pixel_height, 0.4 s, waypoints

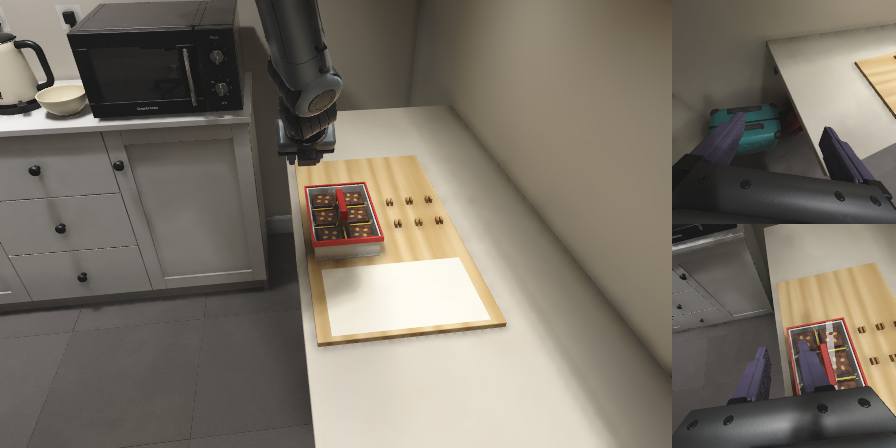R -60 434 783, -9 73 67, 99 0 13, 36. L -78 405 1525, 68 68 -26, -36 0 -93, 94. Base. Camera 626, 0 61 80, 100 0 0

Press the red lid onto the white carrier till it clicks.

done
